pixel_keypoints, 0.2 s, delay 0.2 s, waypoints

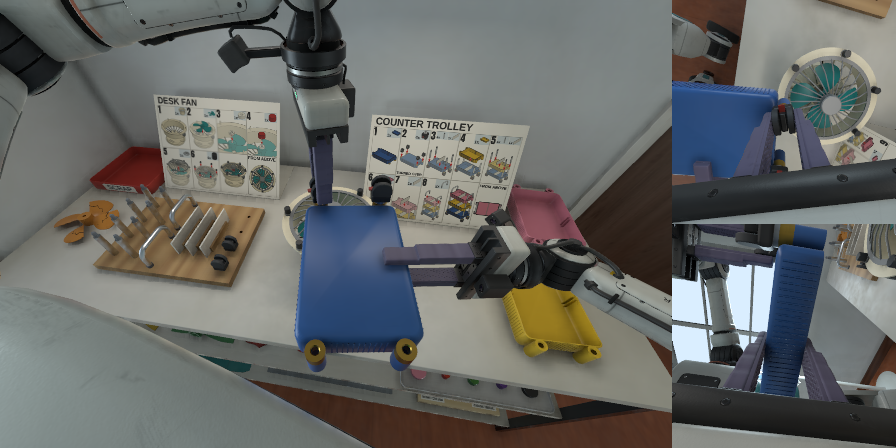R 78 63 376, -100 1 -3, -1 67 74, 44. L -23 -57 421, 1 67 75, -24 -72 65, 27. Base. Head 23 48. Camera 598, 0 -67 -74

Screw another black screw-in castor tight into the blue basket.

R635541542563537532556567512 L481341500491439487476455514 B500500501
